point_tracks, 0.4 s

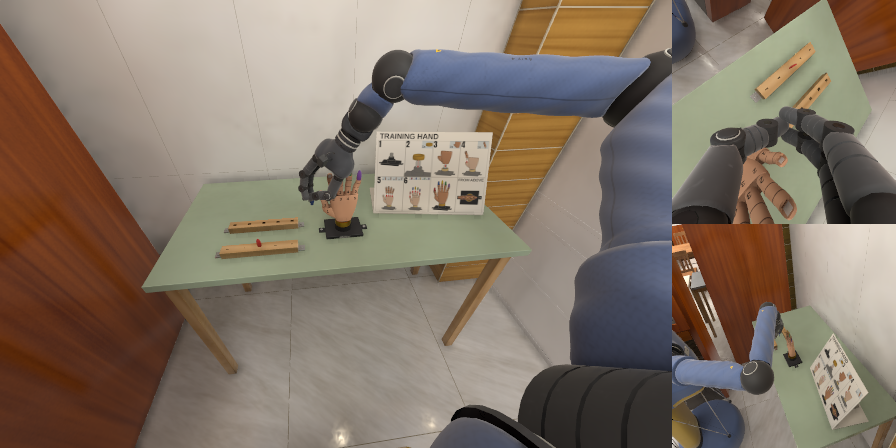R -73 -85 694, -53 62 58, -69 -72 14, 0, tips 0 -5 174, 15 3 176, -15 7 177. Base. Head -18 39. Camera 564, 0 -77 -64
0: (331.5, 161.8, 0.625)
1: (312.1, 195.9, 0.693)
2: (307.5, 191.1, 0.696)
3: (0.000, -0.005, 0.174)
4: (0.015, 0.003, 0.176)
5: (-0.015, 0.007, 0.177)
base: (0.000, 0.000, 0.000)
head: (-0.322, 0.685)

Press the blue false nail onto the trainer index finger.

0: (348.8, 132.9, 0.601)
1: (327.4, 170.4, 0.674)
2: (322.4, 165.5, 0.675)
3: (0.000, 0.018, 0.160)
4: (0.015, -0.016, 0.166)
5: (-0.015, -0.015, 0.166)
head: (-0.320, 0.685)
